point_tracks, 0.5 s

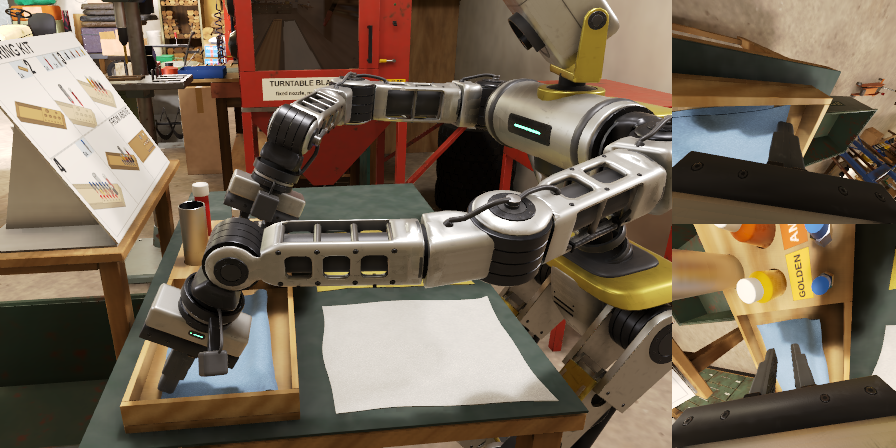R -145 49 835, -40 89 22, 91 34 25, 20. L -203 190 664, -47 76 44, -88 -39 -26, 0. Base. Camera 453, -1 -93 -37
0: (269.6, 184.1, 0.810)
1: (227.9, 250.7, 0.830)
2: (252.9, 259.3, 0.840)
10: (204.2, 311.0, 0.611)
11: (160.5, 376.4, 0.661)
12: (176.3, 381.6, 0.667)
base: (0.000, 0.000, 0.000)

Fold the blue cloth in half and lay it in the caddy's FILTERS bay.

0: (269.4, 184.3, 0.809)
1: (227.8, 250.9, 0.830)
2: (252.7, 259.5, 0.840)
10: (208.4, 319.2, 0.602)
11: (164.1, 385.5, 0.652)
12: (180.1, 390.5, 0.657)
